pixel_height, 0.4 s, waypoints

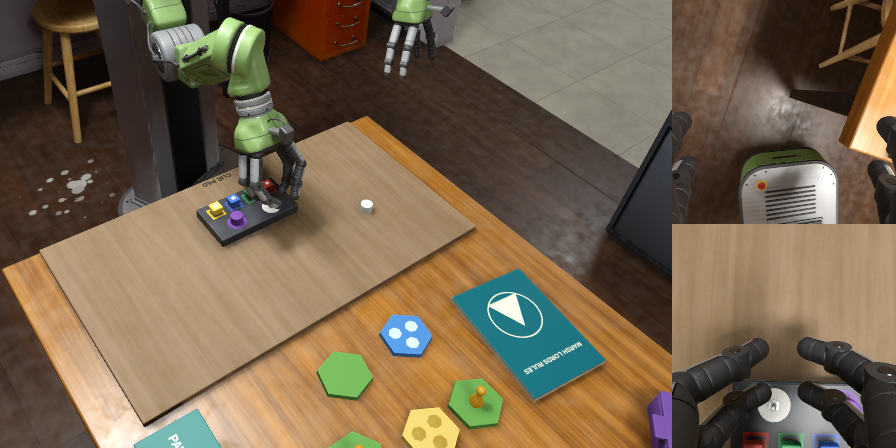R -44 737 785, 28 91 -32, -76 0 -65, 19, tips 18 -18 147, 18 17 146, -18 18 147, -18 -18 146. L 222 733 1236, 8 97 -23, -54 -15 -83, 126, tips 18 74 147, 18 -74 147, -18 -74 147, -18 74 147. Camera 832, 5 71 70, 100 -7 0

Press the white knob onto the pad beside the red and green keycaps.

R337187091499491499501t500500500i500501500m500500500r500499500 L410061099
